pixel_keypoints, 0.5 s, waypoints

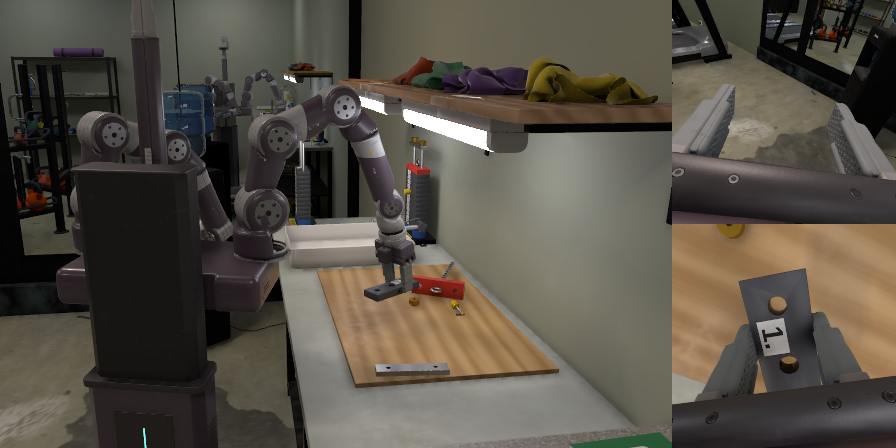R 162 153 1521, 15 91 38, 65 20 -73, 50. L -484 0 1753, -74 -7 66, 66 -18 73, 84. Base. Camera 662, 0 -97 -26

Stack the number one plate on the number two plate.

R556523499553581496569590501 L361503499 B515515472
